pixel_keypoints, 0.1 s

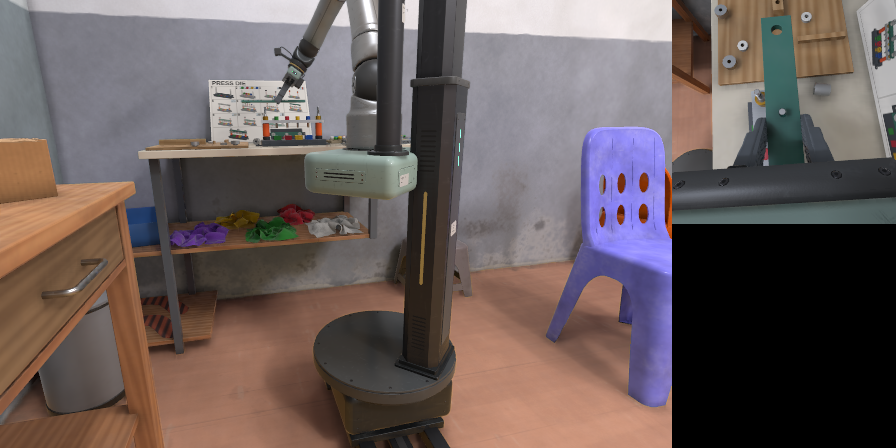R -216 -461 1385, -53 84 11, -21 -25 94, 35. Base. Camera 876, -1 -97 -26

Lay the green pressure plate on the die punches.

R470268493454309496452311489 B500500500
